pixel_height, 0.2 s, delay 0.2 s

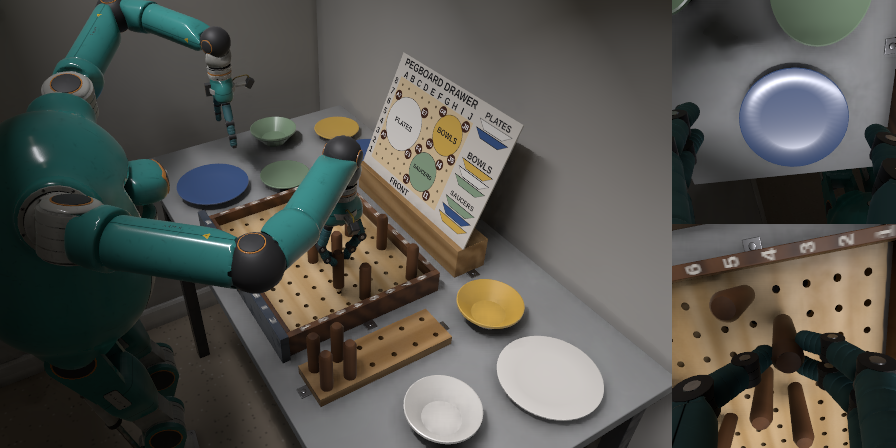R -7 843 959, -4 100 -5, -92 -5 -38, 15, tips 0 -16 145, 12 17 146, -12 16 146. L -297 808 1425, 0 100 0, 32 0 -95, 126, tips 0 75 145, 12 -74 147, -12 -74 147. Base. Camera 974, -1 62 78, 100 2 0

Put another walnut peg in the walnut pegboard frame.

R339256123499500500486t500519492i500485494m500486495 L227127166 B500500500
